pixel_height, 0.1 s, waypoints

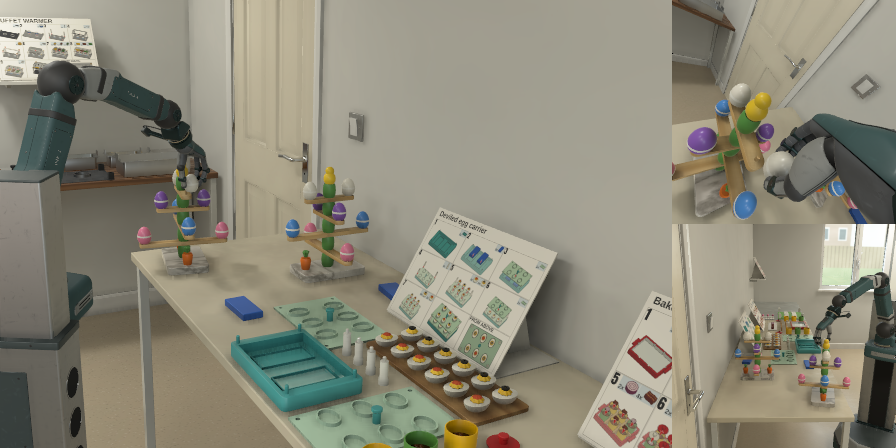R -397 472 2077, -7 100 4, 56 0 83, 32, tips 15 22 124, 21 68 125, 4 69 125. Base. Camera 745, 1 27 96, 100 -3 0

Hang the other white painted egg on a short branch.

R186178277501496501485t501514497i499490497m500497499 B500500500
